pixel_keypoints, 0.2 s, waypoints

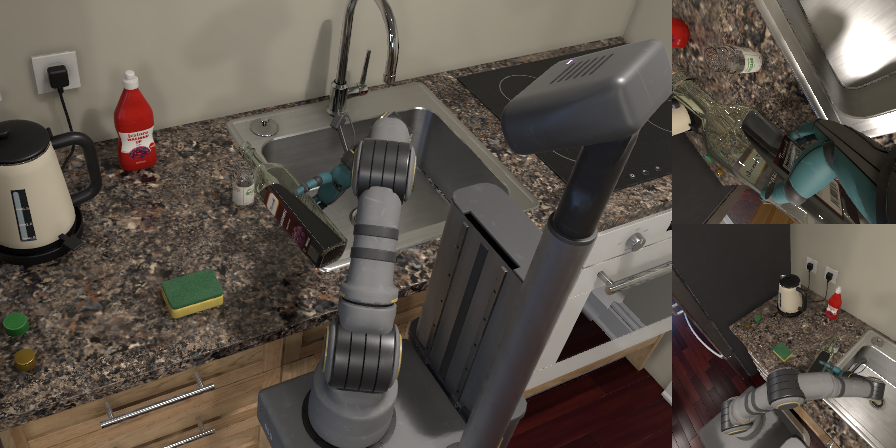R -74 -38 1392, -79 35 -49, -17 66 74, 55, tips 9 8 104, 19 75 105, 4 76 105. Camera 1056, 10 -72 -68

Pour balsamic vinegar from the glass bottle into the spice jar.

R511434502461449506458484497t506537490i499470495m500482498
